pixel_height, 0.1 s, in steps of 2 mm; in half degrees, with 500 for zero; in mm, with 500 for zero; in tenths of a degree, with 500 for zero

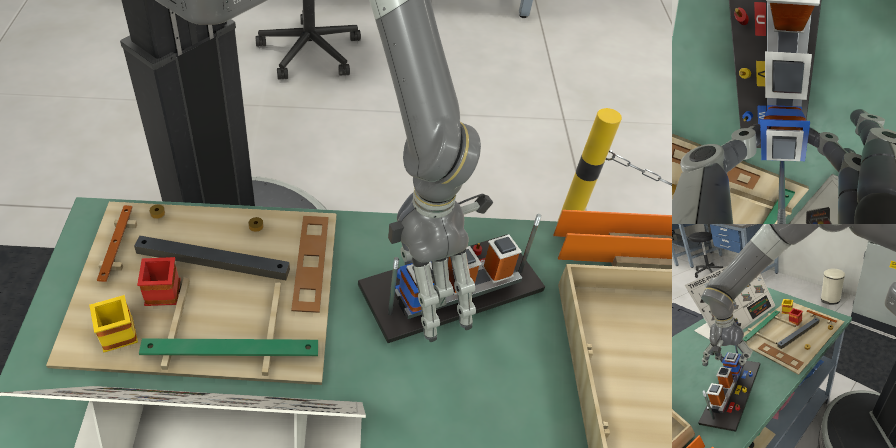R 147 904 686, 1 100 0, 36 -1 -93, 49, tips 0 -37 175, 30 95 176, 0 35 178, -30 94 176. Base. Camera 1795, 1 75 66, 100 -1 0

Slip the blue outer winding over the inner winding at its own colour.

R421277445500500500485t500523493i500500500m500465487r500500501 B500500500
